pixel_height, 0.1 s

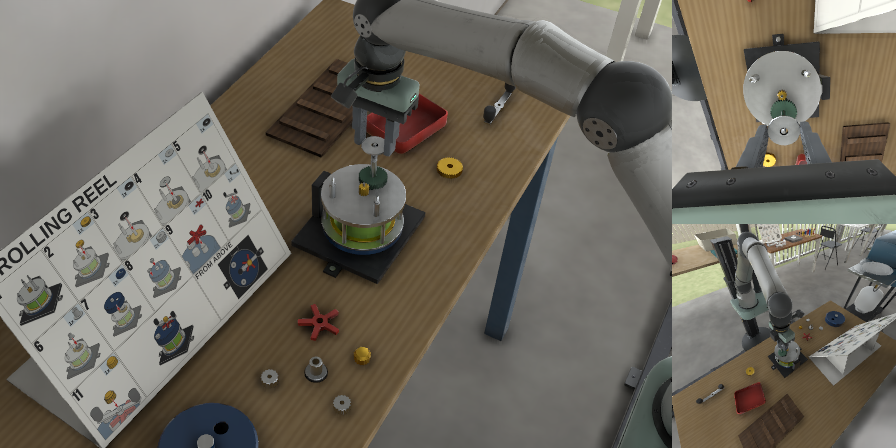R 64 877 981, 0 100 0, -86 0 50, 40. Camera 1056, 0 74 68, 100 -1 0

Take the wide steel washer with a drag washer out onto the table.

R375127204500500500460
